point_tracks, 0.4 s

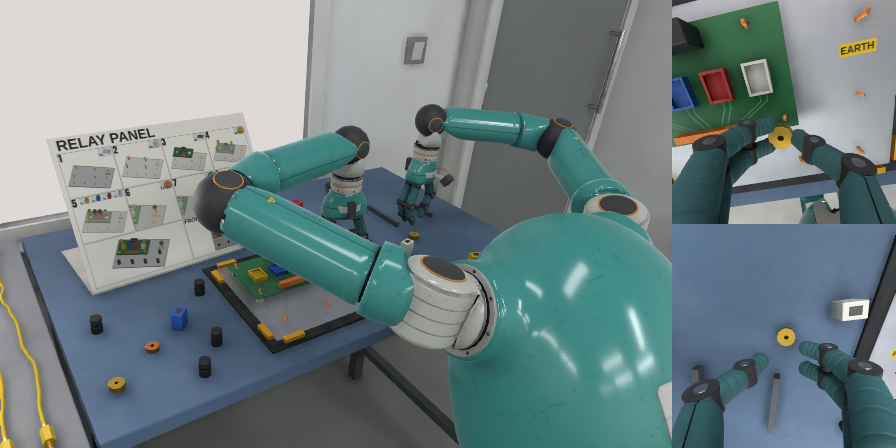R 192 -23 1302, -9 88 46, -70 28 -66, 30, tips 0 -24 146, 12 23 147, -12 23 147. L 8 62 1096, -8 89 46, 93 -10 36, 13, tips 0 14 144, 12 -16 145, -12 -15 146. Base. Camera 623, 8 -89 -46
0: (422.0, 167.4, 1.246)
1: (420.1, 210.7, 1.318)
2: (407.8, 216.2, 1.285)
3: (0.000, -0.024, 0.146)
4: (0.012, 0.023, 0.147)
5: (-0.012, 0.023, 0.147)
10: (343.8, 200.3, 1.041)
11: (346.1, 252.5, 1.102)
12: (331.3, 254.4, 1.091)
13: (0.000, 0.014, 0.144)
14: (0.012, -0.016, 0.145)
15: (-0.012, -0.015, 0.146)
base: (0.000, 0.000, 0.000)

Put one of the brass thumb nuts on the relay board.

0: (422.1, 167.3, 1.246)
1: (420.3, 210.6, 1.319)
2: (407.8, 216.1, 1.285)
3: (0.000, -0.025, 0.146)
10: (343.9, 199.0, 1.048)
11: (343.3, 251.4, 1.106)
12: (334.3, 252.5, 1.099)
13: (0.000, -0.005, 0.134)
14: (0.012, 0.001, 0.139)
15: (-0.012, 0.002, 0.139)
